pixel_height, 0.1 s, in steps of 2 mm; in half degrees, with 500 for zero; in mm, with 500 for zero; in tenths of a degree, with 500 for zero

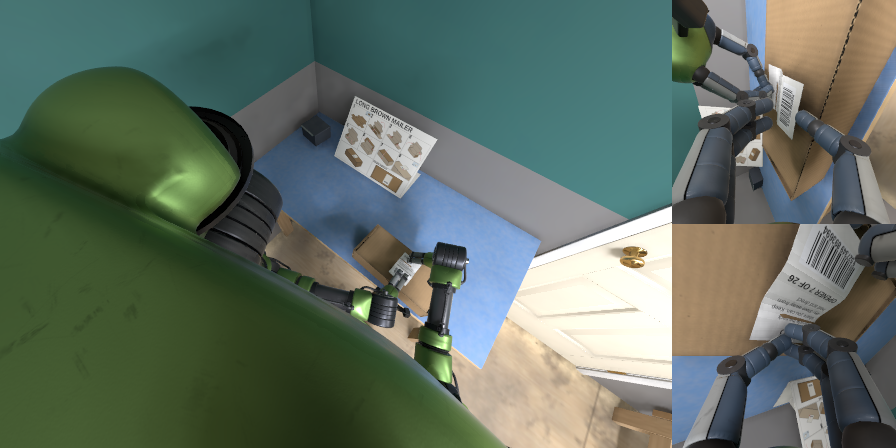R 296 820 247, -35 88 32, -90 -41 16, 0, tips 0 -1 142, 12 9 146, -12 5 146. L 221 800 172, 55 52 65, -33 86 -39, 24, tips 0 21 145, 12 -20 147, -12 -20 146. Base. Camera 1778, 0 90 44, 100 0 0

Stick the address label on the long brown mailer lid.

R413259476500500499500t500517490i500479491m500485492 L397277489500500500500t500500500i500500500m500500500
